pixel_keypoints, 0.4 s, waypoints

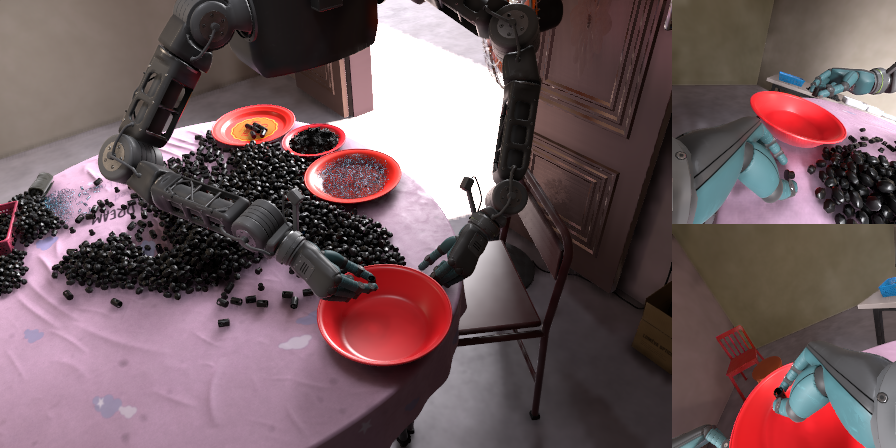R 58 103 984, 87 25 42, 20 60 -78, 3, tips 15 34 124, 16 60 125, 7 45 65, -10 42 58. L 180 100 1128, -71 49 51, 14 -61 78, 14, tips 15 -26 125, 15 -67 125, 6 -43 75, -10 -40 66. Base. Camera 807, -9 -78 -62

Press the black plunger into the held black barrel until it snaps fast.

R472563499530580498532590502t501505498i500495498m500500500r500500499 L634531501586563503585583499t500500500i500500500m500500500r500500499 B500500500
